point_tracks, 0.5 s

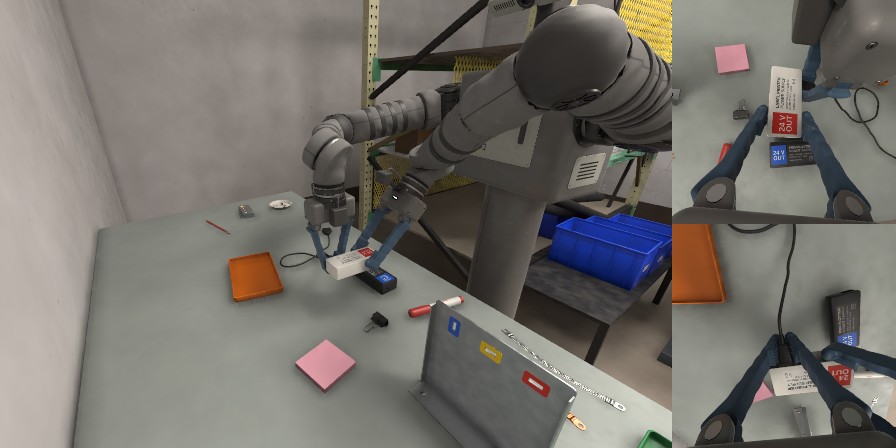R -9 94 698, 3 91 41, 87 -22 44, 5. L 66 70 684, -56 83 8, -41 -36 84, 49. Camera 450, -1 -91 -41
0: (329.2, 215.6, 0.649)
1: (326.2, 266.2, 0.693)
2: (335.7, 263.0, 0.704)
10: (395.9, 209.4, 0.674)
11: (357.5, 247.8, 0.713)
12: (372.9, 261.8, 0.655)

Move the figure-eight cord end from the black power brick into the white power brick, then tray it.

0: (328.4, 211.1, 0.663)
1: (326.3, 260.6, 0.708)
2: (334.0, 258.3, 0.716)
10: (392.8, 207.3, 0.685)
11: (355.9, 245.9, 0.720)
12: (368.6, 257.6, 0.671)
